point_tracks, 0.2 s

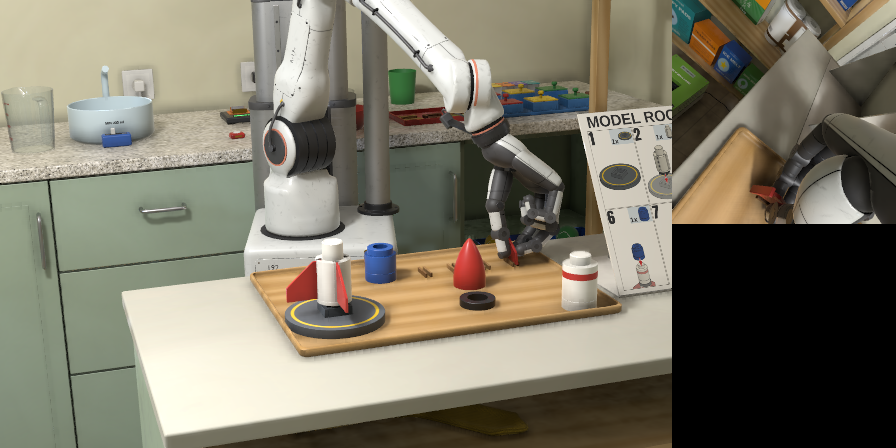R 307 41 1878, -12 99 6, 96 10 25, 0, tips 21 46 177, 28 66 170, 6 68 170, -14 57 94, -30 55 84. Base. Camera 602, -3 -96 -28
0: (524.8, 176.6, 1.871)
1: (510.3, 246.3, 1.875)
2: (521.3, 247.4, 1.881)
3: (0.021, 0.046, 0.177)
4: (0.028, 0.066, 0.170)
5: (0.006, 0.068, 0.170)
6: (-0.014, 0.057, 0.094)
7: (-0.030, 0.055, 0.084)
base: (0.000, 0.000, 0.000)

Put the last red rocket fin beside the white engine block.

0: (524.7, 176.6, 1.871)
1: (510.2, 246.4, 1.875)
2: (521.1, 247.5, 1.880)
3: (0.022, 0.050, 0.176)
4: (0.028, 0.062, 0.168)
